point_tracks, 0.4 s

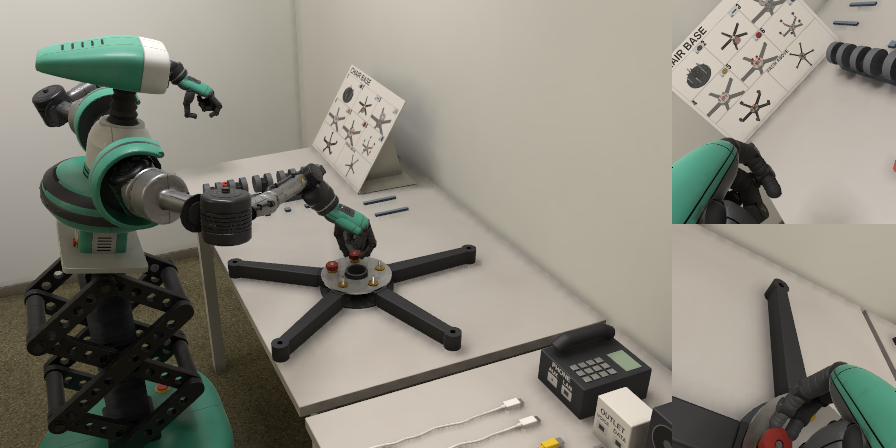R 43 66 1795, 4 87 49, 99 2 -11, 21, tips 14 29 124, 23 65 125, 6 64 124, -10 43 56, -22 41 51. L -402 -320 2309, 4 88 47, -99 9 -8, 21, tips 17 -22 107, 17 -72 108, 7 -44 75, -9 -40 66, -22 -39 60. Base. Camera 954, -3 -89 -46
0: (352.1, 205.9, 1.736)
1: (344.7, 250.5, 1.797)
2: (362.0, 250.9, 1.792)
3: (0.014, 0.029, 0.124)
4: (0.023, 0.065, 0.125)
5: (0.006, 0.064, 0.124)
6: (-0.010, 0.043, 0.056)
7: (-0.022, 0.041, 0.051)
10: (197.8, 79.6, 2.252)
11: (195.9, 118.4, 2.307)
12: (209.5, 117.3, 2.310)
13: (0.017, -0.022, 0.107)
14: (0.017, -0.072, 0.108)
15: (0.007, -0.044, 0.075)
16: (-0.009, -0.040, 0.066)
17: (-0.022, -0.039, 0.060)
base: (0.000, 0.000, 0.000)

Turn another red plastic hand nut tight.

0: (352.7, 204.9, 1.737)
1: (351.6, 247.7, 1.804)
2: (357.7, 252.3, 1.784)
3: (0.019, 0.052, 0.116)
4: (0.022, 0.055, 0.122)
5: (0.006, 0.056, 0.120)
7: (-0.021, 0.041, 0.051)
10: (197.8, 79.7, 2.253)
11: (195.9, 118.4, 2.308)
12: (209.5, 117.4, 2.311)
13: (0.016, -0.022, 0.107)
14: (0.017, -0.071, 0.108)
15: (0.006, -0.044, 0.075)
16: (-0.010, -0.040, 0.065)
17: (-0.021, -0.039, 0.059)
